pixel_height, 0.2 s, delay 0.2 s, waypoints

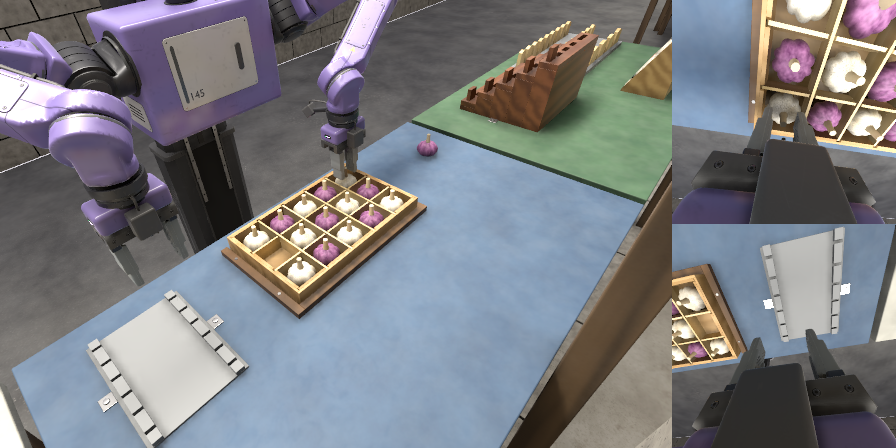R -282 409 399, 0 100 0, -69 0 -72, 60. L -6 522 787, 0 100 0, -69 0 -73, 32. Base. Camera 582, -3 66 75, 100 5 0

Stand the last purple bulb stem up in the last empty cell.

R157260172501500500500 L344165070500499500500 B500500500
